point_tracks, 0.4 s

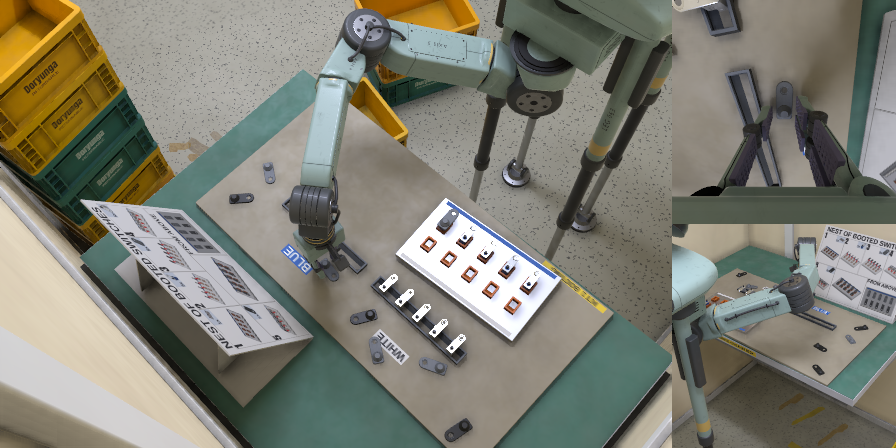R -21 75 1451, 8 43 90, -82 54 -19, 29. Base. Camera 1376, -8 -43 -90
0: (318.5, 235.5, 1.344)
1: (334.4, 253.2, 1.456)
2: (314.5, 266.6, 1.447)
base: (0.000, 0.000, 0.000)

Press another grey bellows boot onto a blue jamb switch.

0: (318.4, 236.6, 1.346)
1: (334.3, 254.4, 1.458)
2: (314.3, 267.6, 1.449)
